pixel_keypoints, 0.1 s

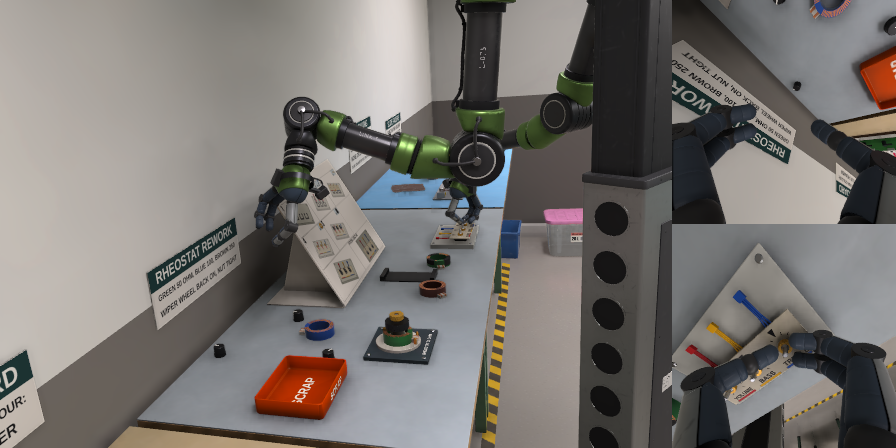R 385 0 1841, 9 95 28, 81 -23 53, 11, tips 0 -14 129, 12 13 130, -12 15 131. L -131 22 1212, -42 87 26, 40 43 -81, 56, tips 0 37 134, 12 -36 136, -12 -36 136. Base. Camera 572, -9 -96 -28

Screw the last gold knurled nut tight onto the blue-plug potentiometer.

R625443501622503497630498503t500500501i500500501m500500500 L457435500439527502428504498t500499500i500500500m500500500 B500500500
